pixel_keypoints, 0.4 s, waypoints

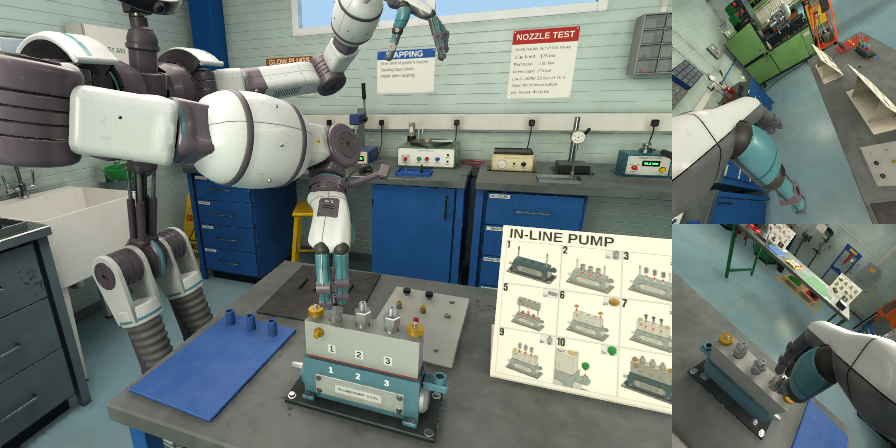R 0 115 687, 2 95 32, -14 32 -94, 11, tips 22 45 153, 33 72 155, 10 81 159. L 219 -467 1101, 2 95 32, -99 -1 10, 119, tips 21 14 152, 30 -130 154, 6 -130 154. Base. Camera 540, -3 -95 -32

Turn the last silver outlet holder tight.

R496499498494594491503603505t500499500i500500500m500492496 L579171499552245499603243499 B500500500
